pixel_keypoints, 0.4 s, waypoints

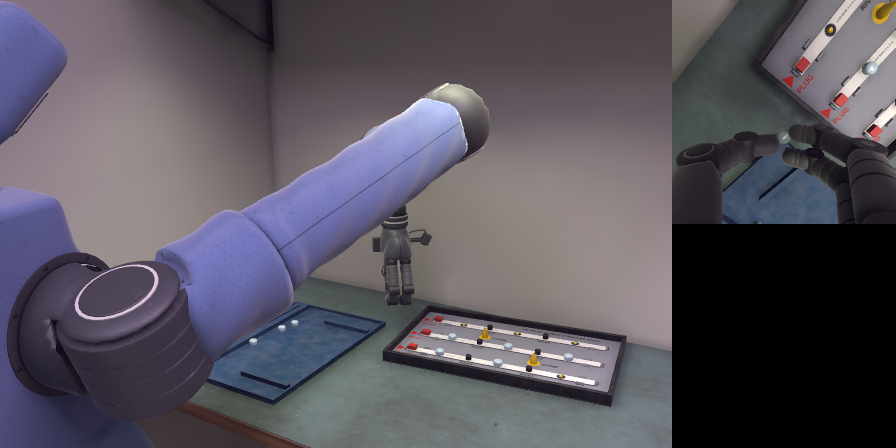R 135 176 1541, 3 97 25, 14 24 -96, 7, tips 0 -17 159, 15 15 161, -15 9 159. Base. Camera 635, -3 -97 -26

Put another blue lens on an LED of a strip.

R623545466621620465623625469t500503499i500497498m500501500 B500500500
